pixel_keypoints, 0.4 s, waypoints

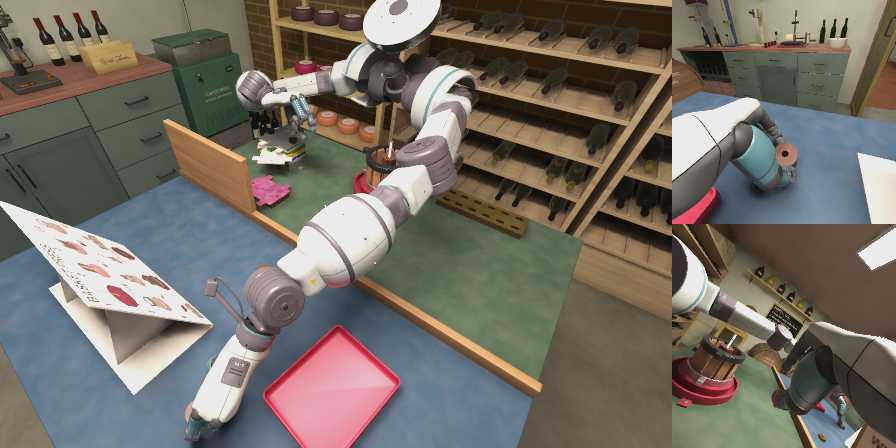R -90 -289 1009, 48 87 11, 50 -17 -85, 23, tips 22 28 153, 22 88 155, 9 54 93. L -240 331 575, -50 66 57, 5 -63 78, 23, tips 21 -28 153, 22 -89 154, 8 -54 90. Base. Camera 660, 1 -74 -67

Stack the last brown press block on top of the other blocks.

R451309500t500501500i500500500m500500500 L387726493370752486364777506t501487497i501513498m500500494 B500500500
